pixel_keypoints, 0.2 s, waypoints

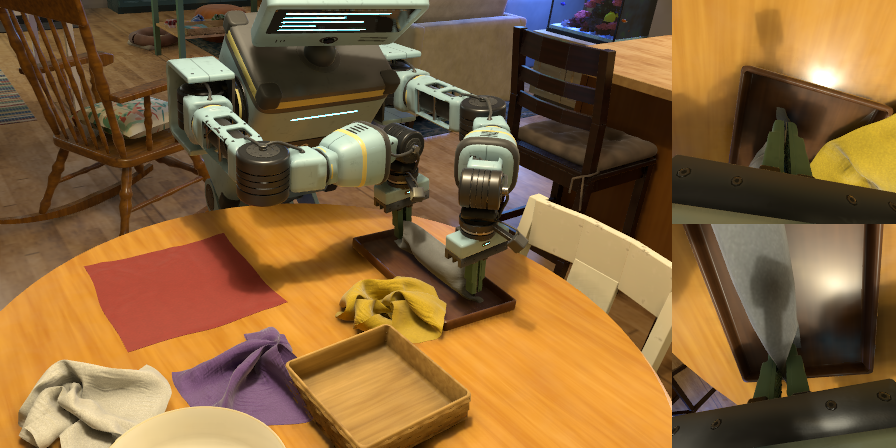R 144 15 1440, 6 86 51, -86 31 -41, 7. L 263 116 1260, 5 85 52, -86 30 -41, 3. Base. Camera 717, 5 -88 -47

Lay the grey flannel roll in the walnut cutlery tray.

R560442499566512499557517501 L635518499628599501636593499 B500500500
